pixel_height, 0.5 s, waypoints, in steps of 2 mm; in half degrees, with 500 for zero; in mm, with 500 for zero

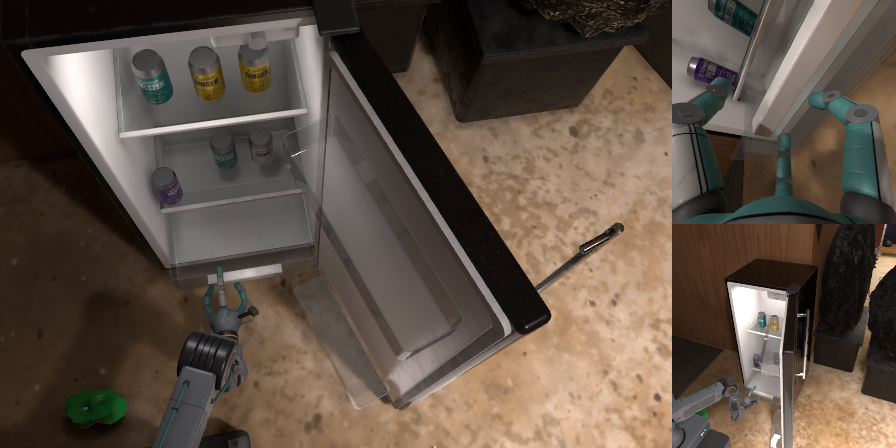R -226 1661 470, -14 24 96, 4 97 -24, 83, tips 0 -71 147, 34 20 147, -34 20 147. Camera 1837, 4 93 37, 100 -5 0

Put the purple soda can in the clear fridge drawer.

R224299103500493481499t500501500i500500499m500500500
